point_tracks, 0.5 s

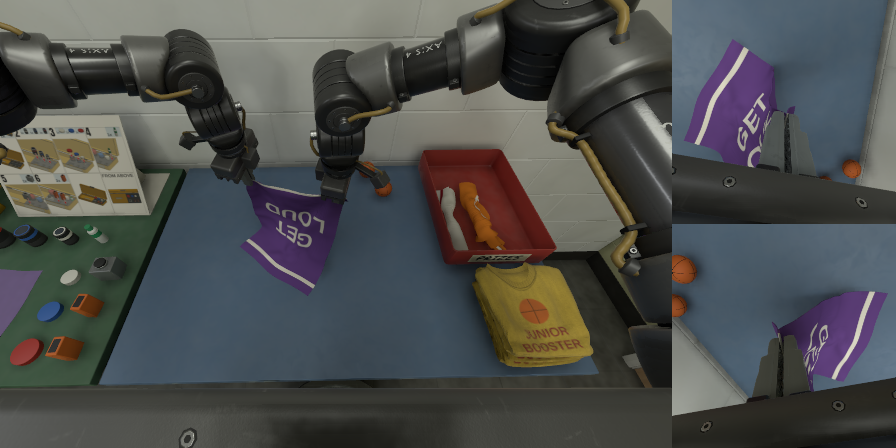R 6 -62 630, 0 40 92, -25 89 -39, 3. L -210 -108 661, -1 39 92, 28 -88 38, 2. Base. Head 0 54. Camera 1510, 0 -58 -81
0: (338.4, 165.0, 0.520)
1: (338.9, 191.8, 0.635)
2: (336.5, 200.2, 0.626)
10: (230.7, 145.7, 0.550)
11: (249.6, 174.4, 0.665)
12: (245.9, 182.0, 0.656)
base: (0.000, 0.000, 0.000)
head: (-0.001, 0.949)

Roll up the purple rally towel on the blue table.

0: (341.9, 122.9, 0.486)
1: (340.6, 155.7, 0.602)
2: (339.9, 164.4, 0.595)
10: (218.1, 117.0, 0.494)
11: (240.2, 150.6, 0.611)
12: (238.3, 158.8, 0.604)
head: (-0.002, 0.949)
